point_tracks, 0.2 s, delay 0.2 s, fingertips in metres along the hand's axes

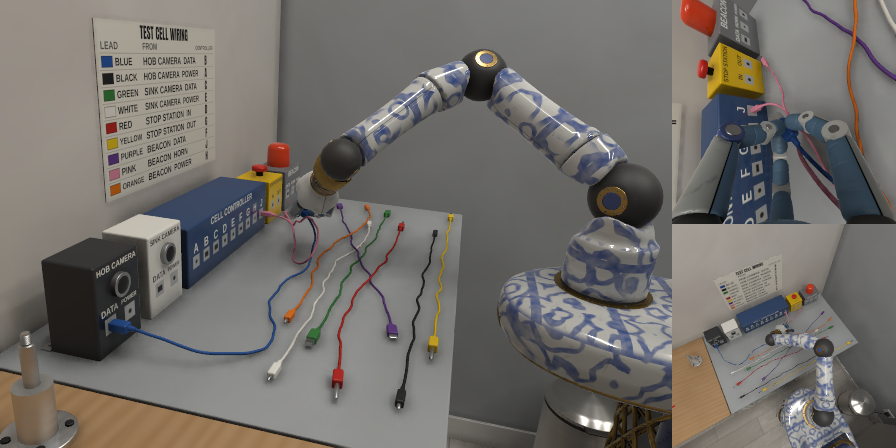R -69 -30 1170, -31 34 89, 18 94 -29, 6, tips 0 -7 141, 12 3 144, -13 2 144. Base. Camera 433, 7 -95 -32
0: (319.0, 187.8, 1.063)
1: (302.5, 203.9, 1.174)
2: (304.3, 214.8, 1.166)
3 thumb: (0.000, -0.007, 0.141)
4 index: (0.012, 0.003, 0.144)
5 middle: (-0.013, 0.002, 0.144)
base: (0.000, 0.000, 0.000)

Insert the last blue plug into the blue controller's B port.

0: (320.0, 199.0, 1.003)
1: (284.6, 211.8, 1.097)
2: (291.7, 230.9, 1.090)
3 thumb: (0.000, 0.011, 0.129)
4 index: (-0.020, -0.012, 0.117)
5 middle: (0.020, -0.012, 0.117)
